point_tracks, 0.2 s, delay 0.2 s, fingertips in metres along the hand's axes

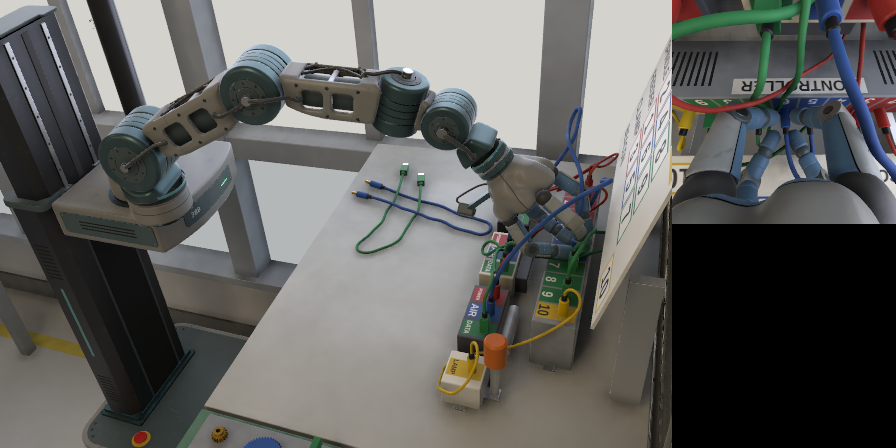R 354 21 1018, 74 66 16, 66 -75 2, 21, tips 0 -21 156, 23 0 157, 0 19 156, -20 0 156. Base. Camera 1634, -12 -80 -59
0: (517.3, 183.7, 0.999)
1: (564.7, 247.9, 1.018)
2: (582.8, 227.1, 1.019)
3 thumb: (0.000, -0.021, 0.156)
4 index: (0.023, 0.000, 0.157)
5 middle: (0.000, 0.019, 0.156)
6 ring: (-0.020, 0.000, 0.156)
base: (0.000, 0.000, 0.000)

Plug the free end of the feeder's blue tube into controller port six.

0: (508.3, 171.2, 0.993)
1: (553.1, 239.5, 1.012)
2: (577.3, 211.8, 1.013)
3 thumb: (0.000, -0.024, 0.156)
4 index: (0.023, 0.000, 0.155)
5 middle: (0.000, 0.024, 0.157)
6 ring: (-0.024, 0.000, 0.156)
